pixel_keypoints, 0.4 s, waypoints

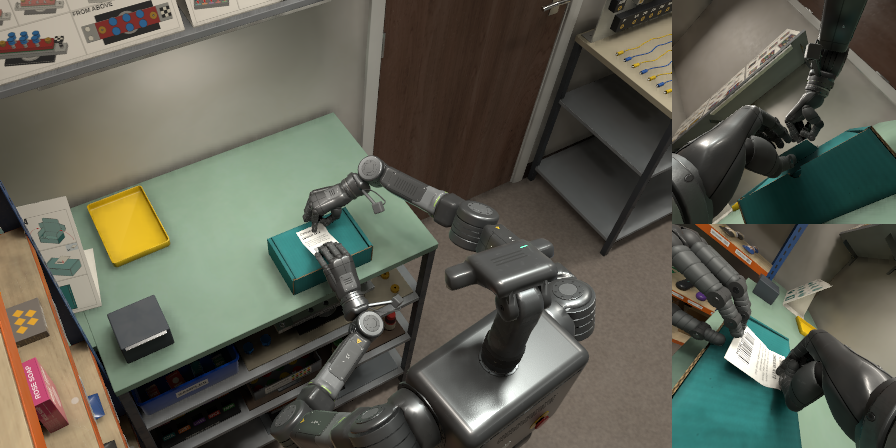R -55 11 1800, -33 67 67, -89 2 -46, 0, tips 21 44 80, 17 48 124, 6 43 74, -10 40 66, -22 38 59. L -10 72 1726, -41 -42 81, 15 84 52, 17, tips 15 -28 125, 21 -61 126, 4 -60 125, -12 -61 122, -27 -63 109. Base. Camera 2360, 2 -62 -78

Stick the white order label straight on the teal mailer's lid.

R493461502482507502475507503t500500500i499504501m500500500r500500500l501500500 L521587488502560488500545490t500495500i500499500m500499499r500500500l500500500 B500500500
